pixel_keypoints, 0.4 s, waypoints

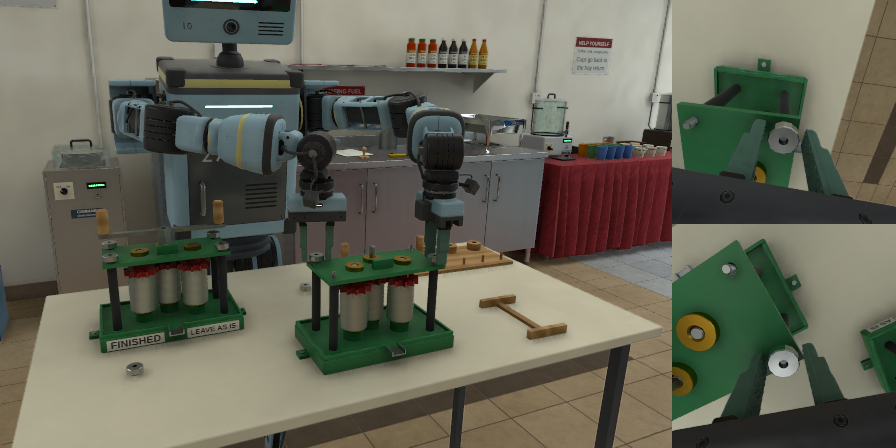R -39 61 1074, -2 96 27, -99 2 -14, 37. L 200 62 1079, -1 96 27, 30 26 -92, 37. Base. Camera 540, 1 -96 -27

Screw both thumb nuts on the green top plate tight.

R480456500488538518471549482 L602459500612548514584542486 B500500500
